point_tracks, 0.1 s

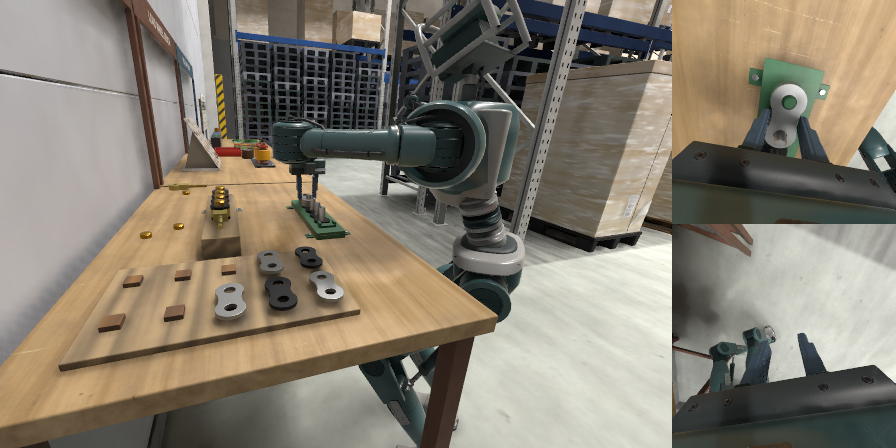R 305 -314 1347, -5 94 34, 63 -23 74, 38. L -97 -97 1019, -4 94 35, 95 -7 31, 39. Base. Camera 307, 4 -94 -33
0: (407.6, 123.4, 1.307)
1: (401.0, 152.3, 1.325)
2: (407.0, 151.6, 1.368)
10: (306.3, 157.8, 0.977)
11: (314.5, 193.7, 1.028)
12: (297.4, 194.5, 1.010)
base: (0.000, 0.000, 0.000)

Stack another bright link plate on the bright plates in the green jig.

0: (407.5, 123.4, 1.306)
1: (400.9, 152.3, 1.325)
2: (407.0, 151.5, 1.368)
10: (306.1, 158.0, 0.977)
11: (315.9, 193.8, 1.030)
12: (295.9, 194.8, 1.009)
